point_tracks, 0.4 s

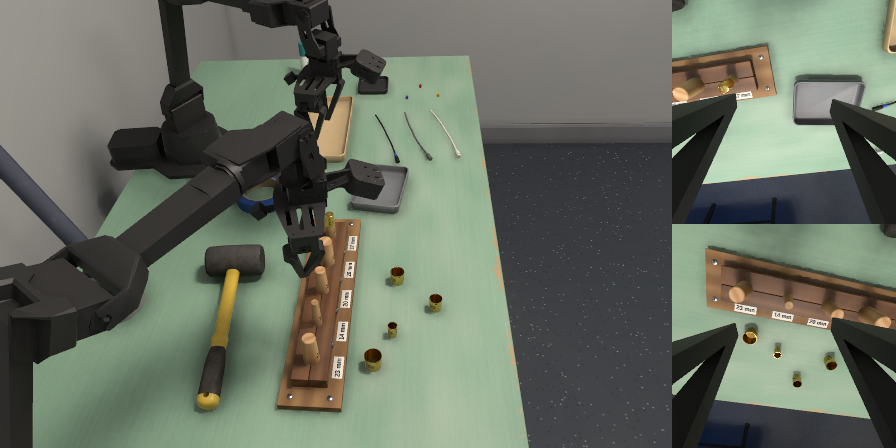R -48 43 842, 3 75 67, -16 -65 74, 66. L -24 -179 1066, 6 75 66, 31 -64 71, 66. Camera 774, -7 -75 -65
0: (294.8, 186.8, 0.763)
1: (305.2, 275.1, 0.811)
2: (297.8, 233.1, 0.874)
10: (316.5, 61.0, 0.987)
11: (329.2, 111.1, 1.096)
12: (313.8, 136.1, 1.036)

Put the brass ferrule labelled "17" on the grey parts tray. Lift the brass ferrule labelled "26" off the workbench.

0: (341.7, 234.0, 0.777)
1: (353.0, 318.1, 0.824)
2: (337.7, 275.2, 0.888)
10: (321.0, 99.1, 0.964)
11: (336.8, 146.9, 1.072)
12: (315.1, 173.4, 1.015)
